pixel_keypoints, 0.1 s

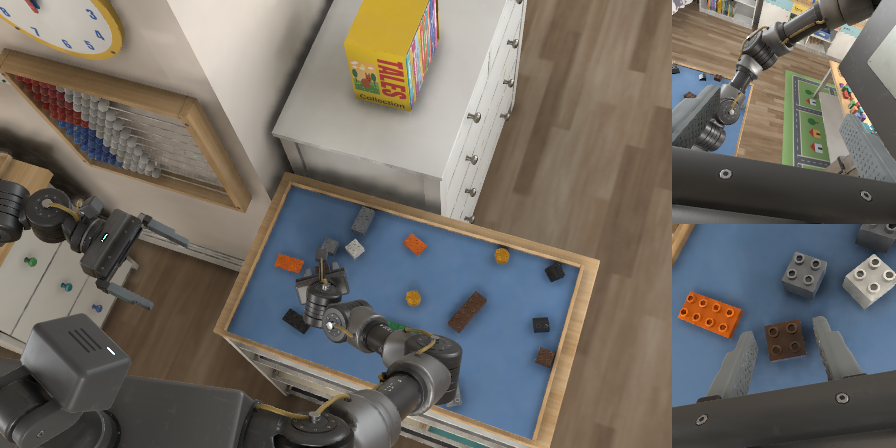R -31 108 1711, -2 -28 96, 97 -24 -5, 52. L -281 78 1217, 90 44 -3, -41 81 -42, 110. Camera 1615, -15 -41 -90

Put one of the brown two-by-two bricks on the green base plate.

R486598502 L264522500308620500348521500
